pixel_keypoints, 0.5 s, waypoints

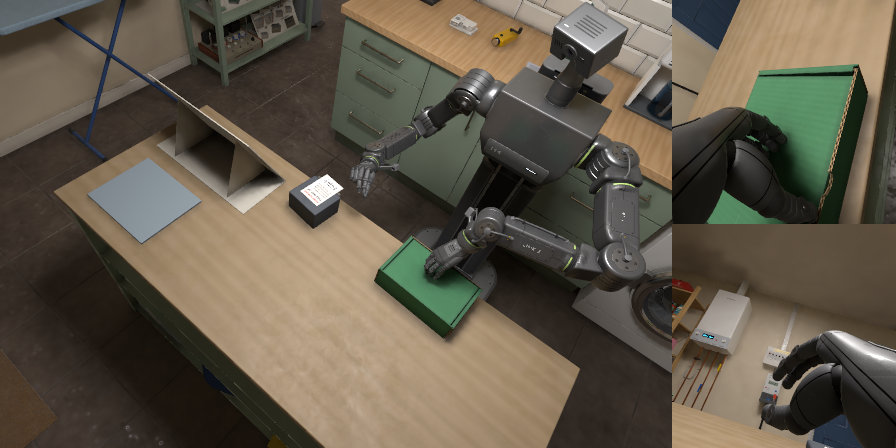R 82 -95 1266, -19 94 -27, -28 -32 -91, 25, tips 13 21 104, 20 58 105, 5 58 105, -8 34 56, -18 33 50. L 297 117 1182, 9 59 81, 97 -24 7, 64, tips 13 -2 105, 18 -78 105, 3 -78 105, -10 -75 102, -23 -74 92. Base. Camera 1918, 12 -58 -81

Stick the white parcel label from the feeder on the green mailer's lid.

R531367548514419569510409564t500500500i500500500m500500500r500500500l500500500 L609526504619555504588568504t500500500i501499501m500500500r500500500l500499500 B500500500
